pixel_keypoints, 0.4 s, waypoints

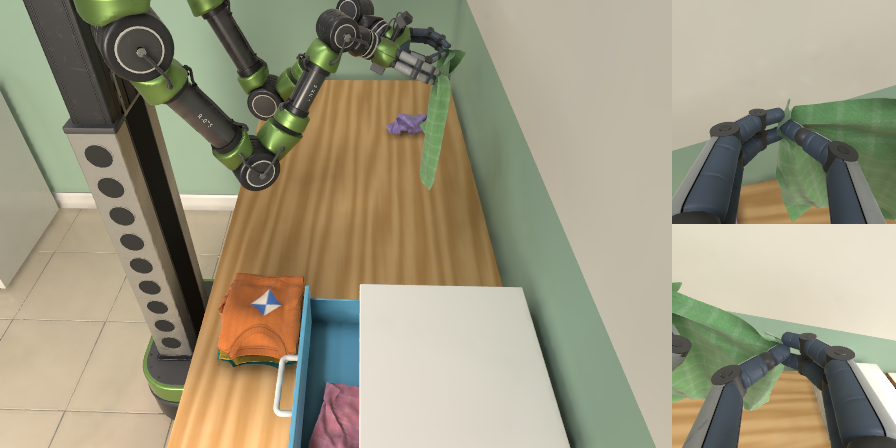R 214 -332 1149, 90 44 1, -14 31 -94, 0, tips 0 -2 141, 12 6 145, -12 2 143. L 260 -420 1247, 98 15 12, -9 91 -39, 0, tips 0 5 141, 12 -8 145, -12 -6 144. Base. Camera 1765, -1 -74 -67

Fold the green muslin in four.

R545271526592305525592306526t500512494i500486494m500492496 L557255524603272523603263523t500487493i500515493m500512494 B500500500
